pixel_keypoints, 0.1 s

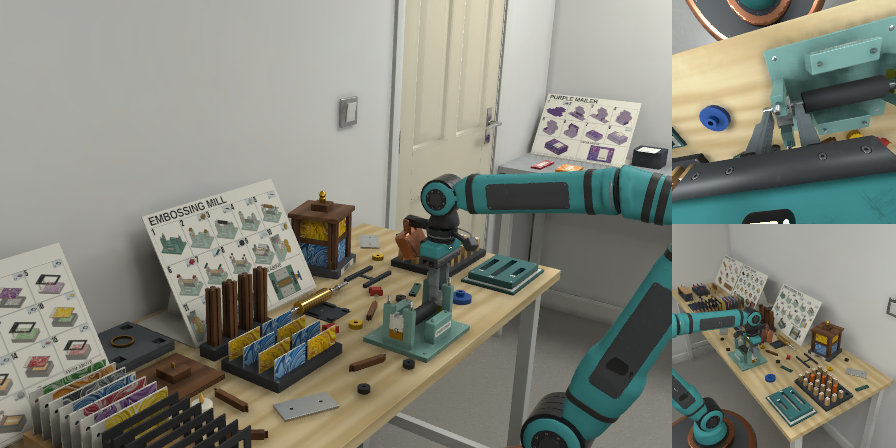R 233 149 1719, -2 95 31, -59 24 -77, 30. Base. Camera 756, 2 -95 -31

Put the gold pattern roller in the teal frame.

R603517499 B500500500
